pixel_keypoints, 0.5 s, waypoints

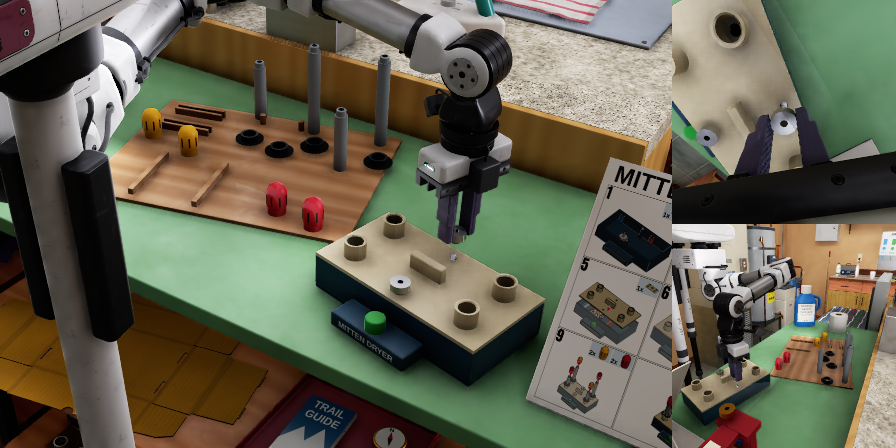R 152 5 1176, -3 83 56, 82 -31 49, 25. Base. Camera 768, 2 -83 -56

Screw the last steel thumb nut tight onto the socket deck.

R627396508612523512622514504 B500500500
